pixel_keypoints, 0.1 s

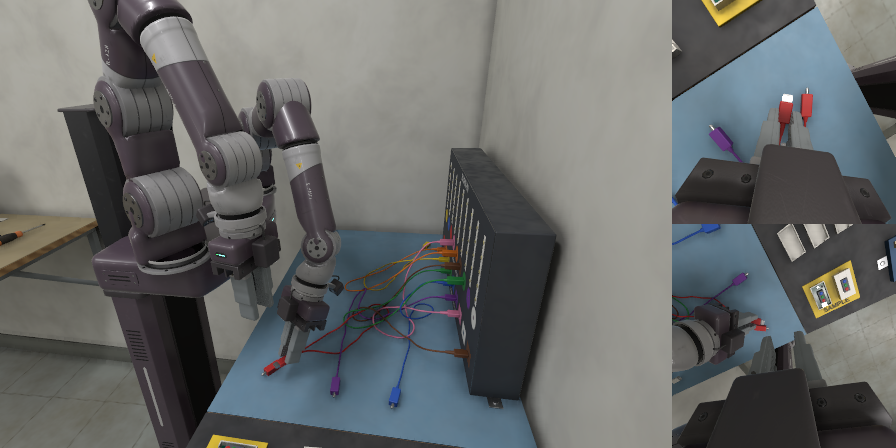R -121 123 562, 7 92 37, -46 36 -81, 26. L -89 249 711, -28 95 16, -61 -30 73, 15. Base. Camera 562, -3 -92 -40

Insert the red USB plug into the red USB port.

R407511501429606500411630500 L478581548461661532467668551 B500500500
